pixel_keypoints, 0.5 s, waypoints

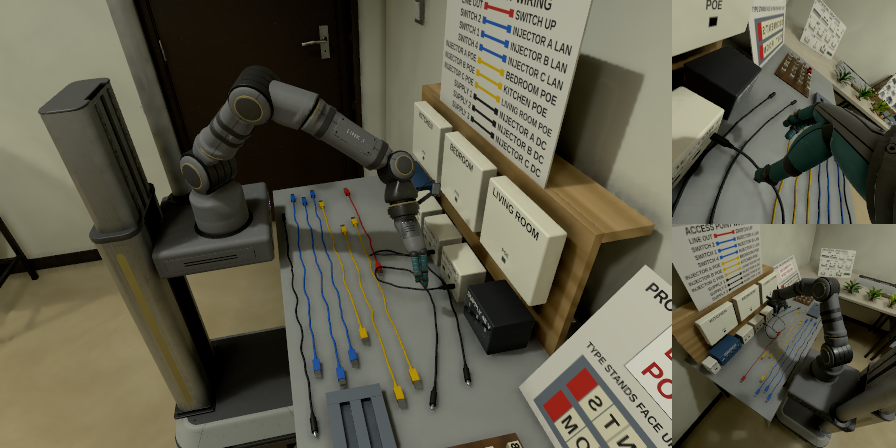R 178 93 885, 23 78 58, -1 60 -80, 63, tips 15 -1 105, 16 84 105, 4 66 103. Base. Camera 1455, -7 -81 -58

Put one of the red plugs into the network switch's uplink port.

R576498500578541508587589492t498490498i504505499m502524502 B500500500
